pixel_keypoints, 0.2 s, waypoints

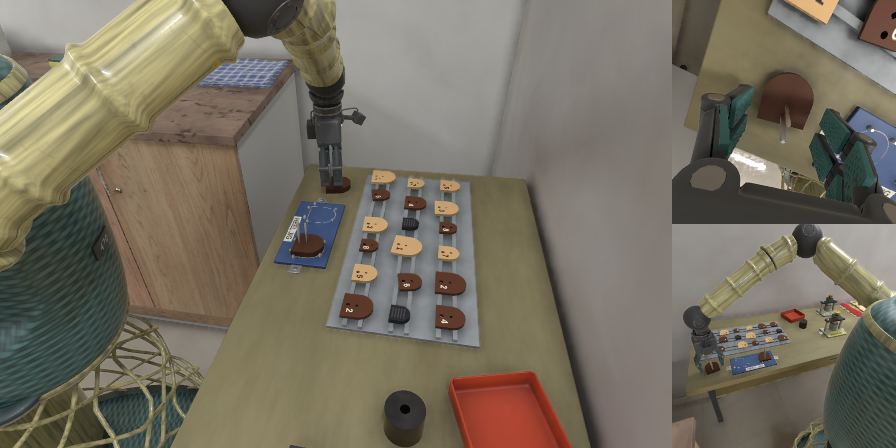R -10 -127 1069, 5 80 60, 0 60 -80, 73. Base. Camera 591, -4 -79 -61

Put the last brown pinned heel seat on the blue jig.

R492360508495413507495443508 B500500500
